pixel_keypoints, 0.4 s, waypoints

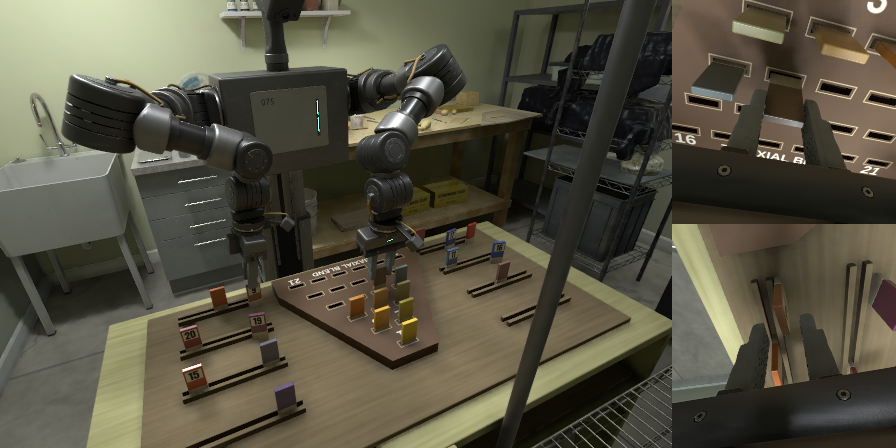R -195 124 806, -7 91 41, 47 39 -79, 29. L 101 109 814, -1 83 56, -91 22 -34, 31. Base. Camera 571, -4 -89 -46

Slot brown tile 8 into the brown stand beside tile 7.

R414524515413583515419601516 L547512508534579508550571506 B500500499
